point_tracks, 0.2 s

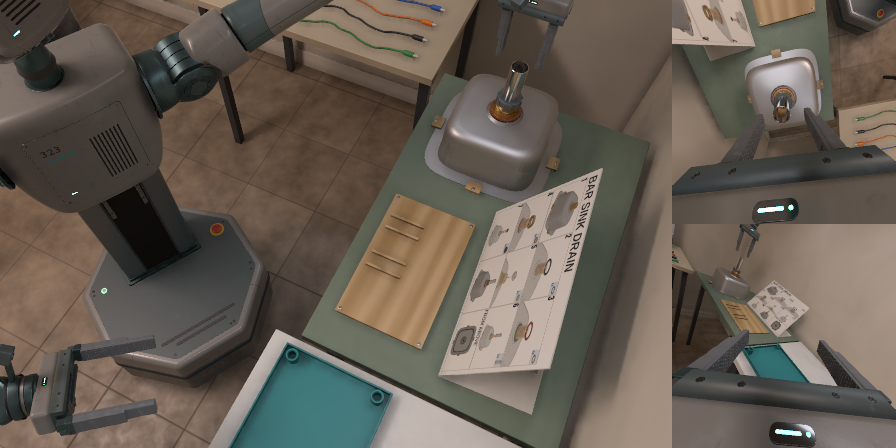R -306 243 964, 97 -14 21, 26 55 -79, 128. L 382 -351 1226, 6 50 87, -86 -41 29, 74. Base. Camera 1194, -2 -50 -87
0: (69.0, 386.8, 0.939)
1: (147.0, 339.8, 1.023)
2: (147.4, 408.3, 0.906)
10: (532.8, 6.9, 1.122)
11: (497.9, 46.5, 1.240)
12: (541.3, 61.5, 1.212)
base: (0.000, 0.000, 0.000)

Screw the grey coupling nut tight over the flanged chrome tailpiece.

0: (69.1, 386.2, 0.939)
1: (147.1, 339.3, 1.023)
2: (147.5, 407.8, 0.906)
10: (517.9, 0.9, 1.108)
11: (489.6, 42.1, 1.228)
12: (533.8, 54.3, 1.194)
